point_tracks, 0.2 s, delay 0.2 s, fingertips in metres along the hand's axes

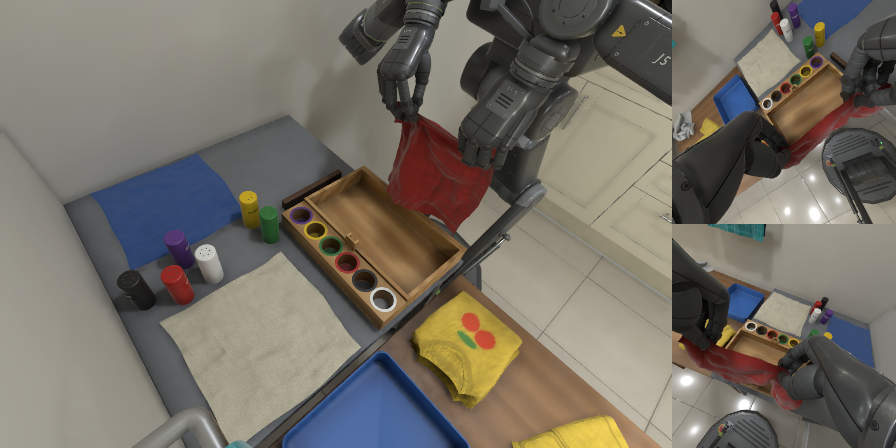R 143 -204 629, 27 74 62, -76 56 -34, 0, tips 14 50 120, 23 57 125, 4 58 125, -13 52 122, -28 54 109. L 232 -122 564, 24 34 91, 76 -65 4, 0, tips 15 -47 121, 17 -59 126, 4 -54 124, -12 -51 122, -28 -53 109. Base. Camera 608, 8 -62 -78
0: (404.1, 41.2, 0.555)
1: (417.2, 108.8, 0.632)
2: (409.7, 113.7, 0.626)
3 thumb: (0.014, 0.050, 0.120)
4 index: (0.023, 0.057, 0.125)
5 middle: (0.004, 0.058, 0.125)
6 ring: (-0.013, 0.052, 0.122)
7 little: (-0.028, 0.054, 0.109)
10: (489.3, 99.9, 0.455)
11: (481.4, 144.6, 0.565)
12: (472.4, 152.5, 0.564)
13 thumb: (0.015, -0.047, 0.121)
14 index: (0.017, -0.059, 0.126)
15 middle: (0.004, -0.054, 0.124)
16 ring: (-0.012, -0.051, 0.122)
17 little: (-0.028, -0.053, 0.109)
base: (0.000, 0.000, 0.000)

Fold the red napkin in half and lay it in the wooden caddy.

0: (416.4, 30.7, 0.559)
1: (428.0, 99.0, 0.637)
2: (420.7, 103.8, 0.630)
3 thumb: (0.019, 0.070, 0.109)
4 index: (0.020, 0.039, 0.117)
5 middle: (0.005, 0.048, 0.121)
10: (504.0, 87.2, 0.460)
11: (493.8, 133.7, 0.570)
12: (484.8, 141.6, 0.569)
13 thumb: (0.019, -0.068, 0.109)
14 index: (0.020, -0.039, 0.117)
15 middle: (0.005, -0.048, 0.122)
16 ring: (-0.012, -0.052, 0.122)
